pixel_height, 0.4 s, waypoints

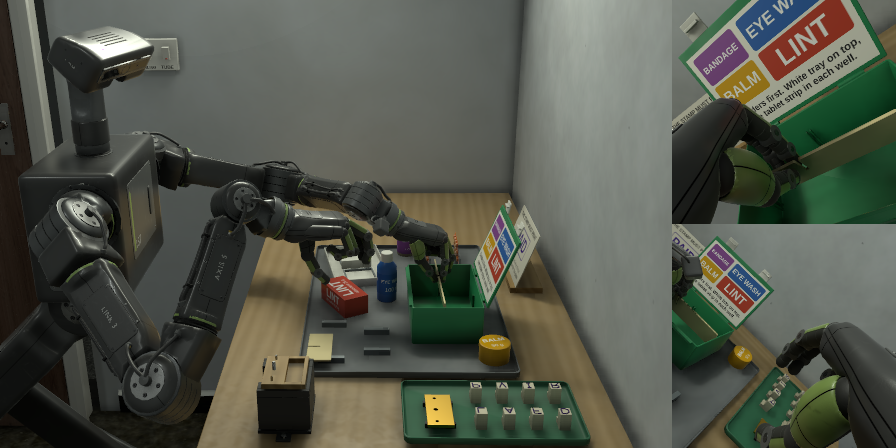R 3 546 1241, 39 91 12, 87 -41 27, 58, tips 15 10 124, 23 83 125, 6 84 125, -10 40 66, -22 39 59. L 196 691 1518, 26 96 0, -96 26 -7, 0, tips 15 -40 124, 24 -52 126, 6 -54 125, -10 -43 56, -22 -41 51. Base. Camera 778, -1 35 94, 100 2 0

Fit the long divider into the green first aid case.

R342265233t500500500i500500500m500500500r500500500l501500499 L441275085501500518501t503484494i498508497m500506497r501501500l501500501 B500500500
